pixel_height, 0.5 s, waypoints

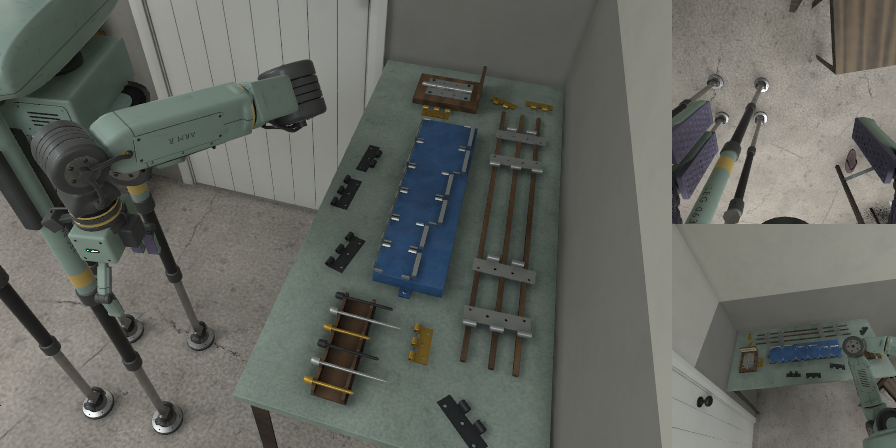R -315 652 470, 0 100 0, -13 0 -99, 107. Base. Camera 869, 0 75 67, 100 0 0

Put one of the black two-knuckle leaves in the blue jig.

R240233191498463501446
